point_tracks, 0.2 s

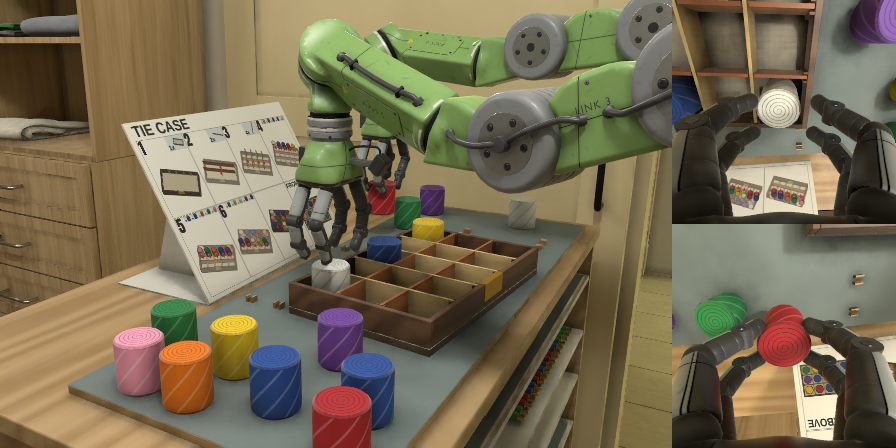R 90 -78 1260, -2 96 28, -60 22 -77, 33, tips 19 -24 146, 18 25 146, -18 26 145, -18 -26 146. L -8 30 898, 0 96 28, -59 22 -77, 49, tips 18 33 147, 18 -33 146, -18 -33 146, -18 32 146. Base. Camera 386, 0 -96 -27
0: (383.8, 120.5, 1.226)
1: (388.5, 180.4, 1.281)
2: (373.7, 185.0, 1.240)
3: (0.019, -0.024, 0.146)
4: (0.018, 0.025, 0.146)
5: (-0.018, 0.026, 0.145)
6: (-0.018, -0.026, 0.146)
10: (329.0, 158.9, 0.865)
11: (313.8, 251.2, 0.872)
12: (344.0, 238.6, 0.925)
13: (0.018, 0.033, 0.147)
14: (0.018, -0.033, 0.146)
15: (-0.018, -0.033, 0.146)
16: (-0.018, 0.032, 0.146)
base: (0.000, 0.000, 0.000)

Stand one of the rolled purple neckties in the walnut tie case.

0: (385.3, 103.3, 1.208)
1: (388.3, 165.3, 1.257)
2: (377.5, 168.3, 1.227)
3: (0.018, 0.003, 0.133)
4: (0.018, -0.014, 0.126)
5: (-0.018, -0.014, 0.125)
6: (-0.018, 0.014, 0.125)
10: (332.2, 162.0, 0.822)
11: (316.3, 259.1, 0.828)
12: (348.1, 245.4, 0.882)
13: (0.018, 0.032, 0.147)
16: (-0.018, 0.033, 0.146)
